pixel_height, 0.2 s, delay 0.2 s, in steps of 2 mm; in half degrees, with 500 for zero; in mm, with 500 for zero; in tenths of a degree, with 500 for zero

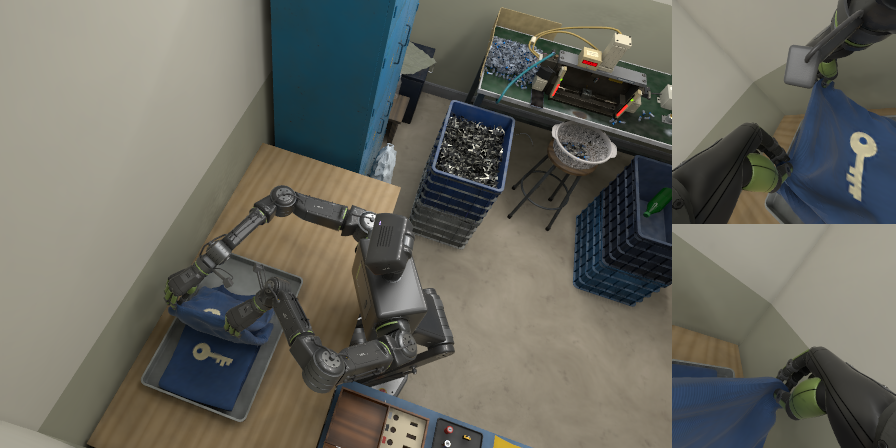R -386 1435 575, -35 90 -27, -70 -44 -56, 1, tips 18 43 122, 25 61 126, 4 58 127, -13 50 121, -28 52 110. L -190 1433 507, -17 98 -9, 87 20 46, 0, tips 17 -47 122, 17 -60 126, 4 -56 125, -13 -51 121, -27 -52 109. Base. Camera 2490, 8 84 53, 100 -9 0

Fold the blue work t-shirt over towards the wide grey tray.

R179284528500508500499t502526487i496478491m500487494r500501500l500500500 L234309529501509500500t502475487i503522491m500508496r500500500l500500500 B501506544
